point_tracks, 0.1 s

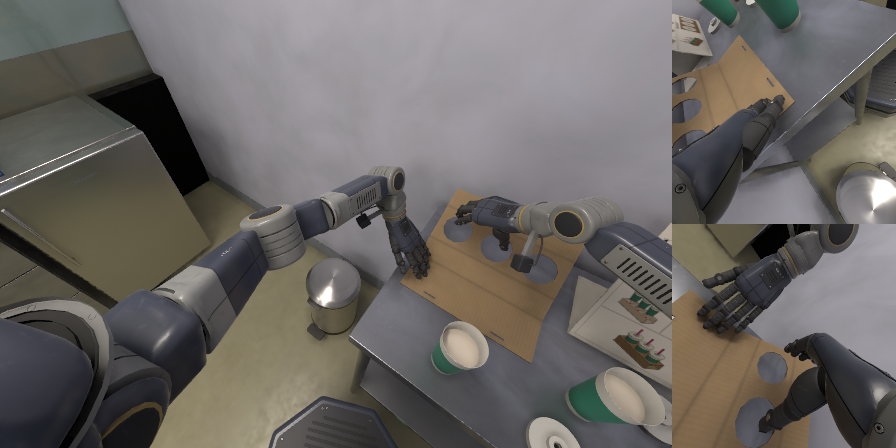R 354 21 653, 25 38 89, -71 -55 44, 96, tips 15 -12 123, 21 105 125, 4 106 126, -13 106 122, -28 103 103. L 156 82 761, -15 48 86, -71 -66 25, 29, tips 55 -104 74, 27 -143 97, 4 -153 102, -18 -145 98, -40 -125 83. Base. Camera 650, 0 -64 -77
0: (493.1, 211.1, 0.547)
1: (503.2, 245.6, 0.628)
2: (458.1, 218.9, 0.679)
3: (0.015, -0.012, 0.123)
4: (0.021, 0.105, 0.125)
5: (0.004, 0.106, 0.126)
6: (-0.013, 0.106, 0.122)
7: (-0.028, 0.103, 0.103)
10: (405.5, 232.7, 0.658)
11: (383.2, 245.8, 0.767)
12: (396.4, 257.6, 0.755)
13: (0.055, -0.104, 0.074)
14: (0.027, -0.143, 0.097)
15: (0.004, -0.153, 0.102)
16: (-0.018, -0.145, 0.098)
17: (-0.040, -0.125, 0.083)
base: (0.000, 0.000, 0.000)

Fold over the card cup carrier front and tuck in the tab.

0: (494.7, 206.0, 0.554)
1: (500.6, 242.5, 0.635)
2: (464.0, 216.0, 0.683)
3: (0.015, 0.005, 0.125)
4: (0.021, 0.093, 0.126)
5: (0.004, 0.094, 0.126)
6: (-0.013, 0.095, 0.122)
7: (-0.028, 0.093, 0.108)
10: (405.7, 240.1, 0.672)
11: (382.1, 251.1, 0.780)
12: (390.5, 259.7, 0.774)
13: (0.056, -0.104, 0.074)
14: (0.027, -0.143, 0.096)
15: (0.006, -0.127, 0.123)
17: (-0.041, -0.125, 0.083)
